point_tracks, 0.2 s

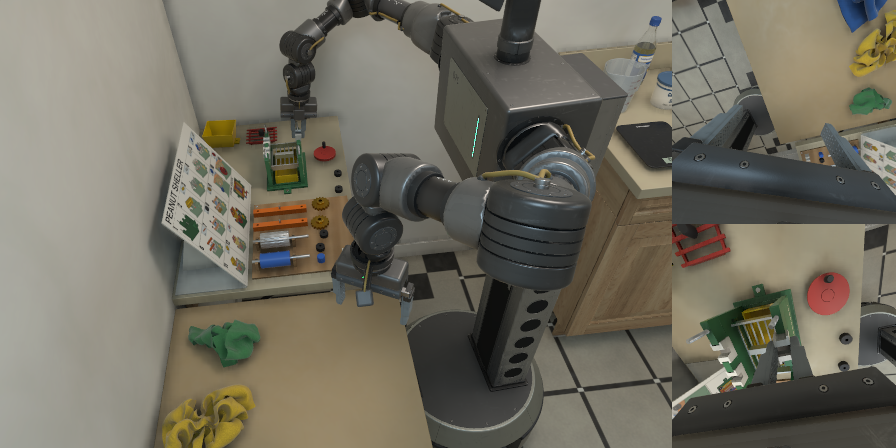R -121 -290 1639, -6 72 70, 99 -2 11, 18. L 64 146 909, 5 71 70, -92 -25 32, 110. Base. Camera 1059, -6 -71 -70
0: (297.7, 99.3, 1.556)
1: (291.2, 132.5, 1.637)
2: (303.2, 132.5, 1.641)
10: (371.1, 260.7, 0.825)
11: (337.5, 294.6, 0.930)
12: (406.2, 316.5, 0.889)
base: (0.000, 0.000, 0.000)

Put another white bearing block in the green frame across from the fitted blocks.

0: (294.0, 103.0, 1.563)
1: (294.0, 135.9, 1.646)
2: (300.3, 135.5, 1.647)
10: (370.4, 261.0, 0.825)
11: (337.0, 294.8, 0.930)
12: (405.7, 316.7, 0.889)
